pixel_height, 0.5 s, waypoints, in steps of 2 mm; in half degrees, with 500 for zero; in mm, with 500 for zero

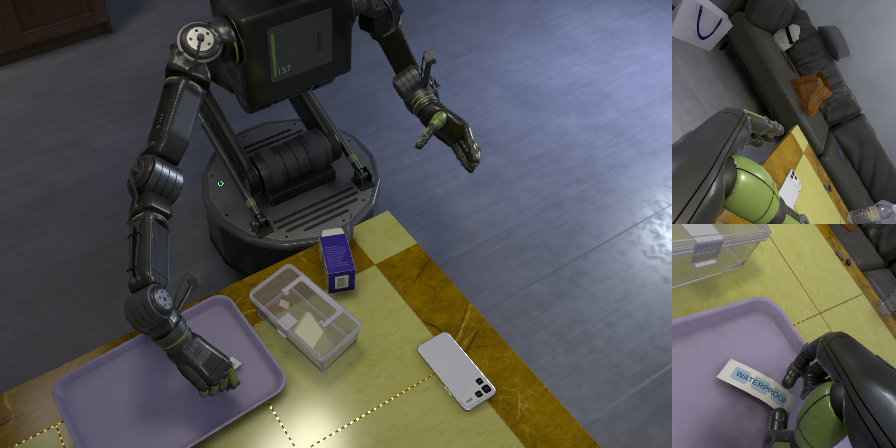R -227 1186 627, -2 100 -1, 87 1 -49, 13, tips 17 24 107, 18 60 108, 6 45 63, -10 43 56, -22 42 51. L 229 972 1037, -21 3 -98, -96 -19 20, 96, tips 15 12 123, 21 -106 124, 4 -106 125, -13 -107 122, -28 -104 102. Camera 1657, 0 76 65, 100 0 0

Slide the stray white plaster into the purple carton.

R215381238500500500496t500501499i501494497m500500500r500500501l501500500 L447150344
